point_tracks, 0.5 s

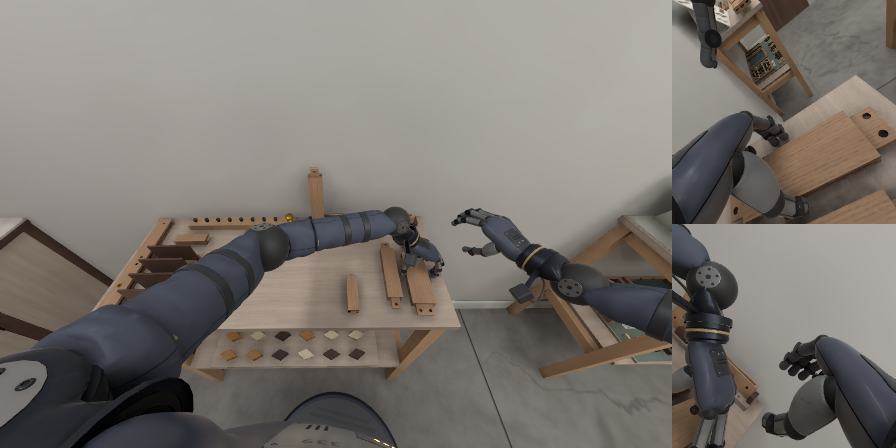R 327 30 582, -28 9 96, -33 -94 -1, 57, tips 15 11 125, 21 83 126, 4 83 125, -12 84 122, -28 86 109. L 249 146 680, -1 73 68, -100 0 -1, 74, tips 15 -2 125, 24 -91 126, 6 -91 126, -10 -40 66, -21 -39 60. Base. Head 12 47. Camera 617, 0 -68 -73
0: (509.2, 232.3, 0.467)
1: (466.8, 248.9, 0.582)
2: (457.0, 220.6, 0.581)
3: (0.015, 0.011, 0.125)
4: (0.021, 0.083, 0.126)
5: (0.004, 0.083, 0.125)
6: (-0.012, 0.084, 0.122)
7: (-0.028, 0.086, 0.109)
10: (429.3, 245.0, 0.599)
11: (402.1, 271.6, 0.680)
12: (433.4, 271.5, 0.681)
13: (0.015, -0.002, 0.125)
14: (0.024, -0.091, 0.126)
15: (0.006, -0.091, 0.126)
16: (-0.010, -0.040, 0.066)
17: (-0.021, -0.039, 0.060)
base: (0.000, 0.000, 0.000)
head: (0.209, 0.821)

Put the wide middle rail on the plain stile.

0: (509.2, 232.3, 0.467)
1: (466.8, 248.9, 0.582)
2: (456.9, 220.5, 0.581)
5: (0.004, 0.084, 0.125)
10: (428.3, 244.8, 0.598)
11: (401.5, 271.4, 0.679)
12: (432.4, 271.3, 0.680)
13: (0.015, -0.004, 0.125)
16: (-0.010, -0.040, 0.065)
17: (-0.021, -0.039, 0.059)
head: (0.211, 0.820)
